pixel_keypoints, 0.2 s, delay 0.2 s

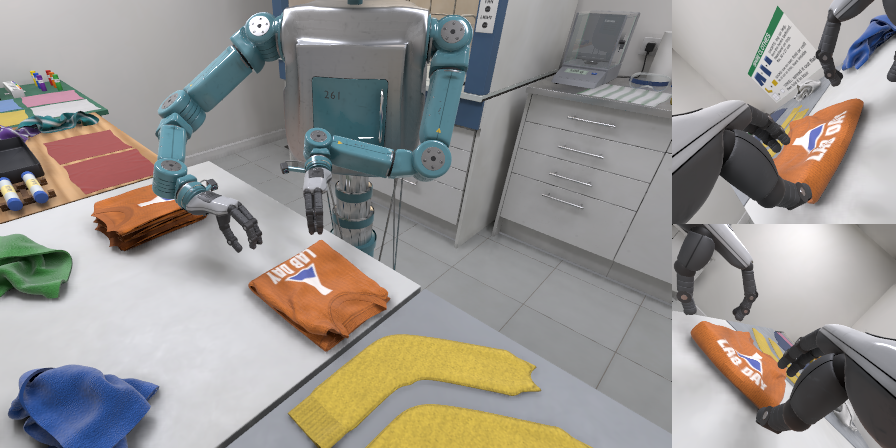R -189 40 809, 47 86 19, 69 -22 -69, 54, tips 15 12 124, 21 82 125, 4 82 125. L -48 7 863, 4 100 5, -5 -5 100, 55, tips 15 -12 124, 21 -82 125, 4 -82 125. Base. Camera 1364, 0 -84 -54

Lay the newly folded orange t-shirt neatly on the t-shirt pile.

R384470488406551490425540483t500500500i500500500m500500500 L468430523472508511474508521t500500500i500499500m500501500 B500500500
